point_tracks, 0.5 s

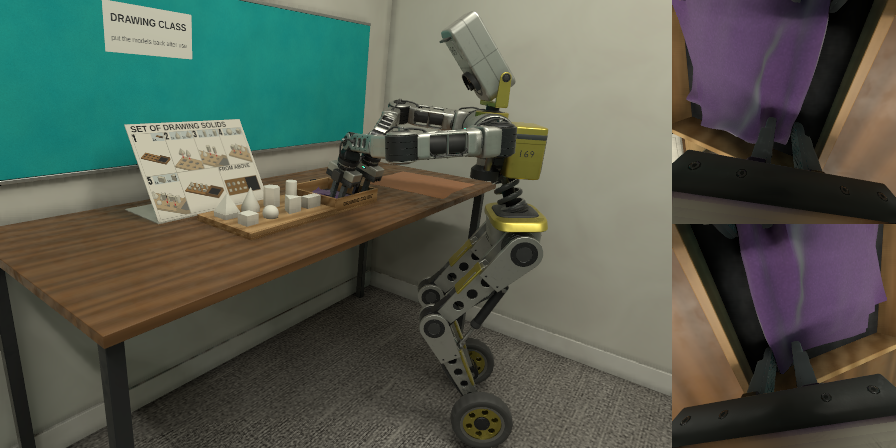R 82 -113 1696, -28 84 46, -73 -50 47, 22. L -1 -85 1593, -29 84 46, 72 50 -48, 22. Base. Camera 437, 5 -95 -31
0: (368.1, 162.0, 1.640)
1: (362.0, 194.6, 1.686)
2: (353.4, 189.2, 1.705)
10: (345.1, 166.5, 1.539)
11: (339.2, 201.1, 1.583)
12: (330.3, 195.2, 1.603)
base: (0.000, 0.000, 0.000)

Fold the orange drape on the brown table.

0: (365.8, 152.3, 1.632)
1: (359.7, 185.3, 1.677)
2: (351.0, 180.0, 1.697)
10: (342.7, 156.2, 1.530)
11: (336.8, 191.2, 1.575)
12: (327.9, 185.4, 1.595)
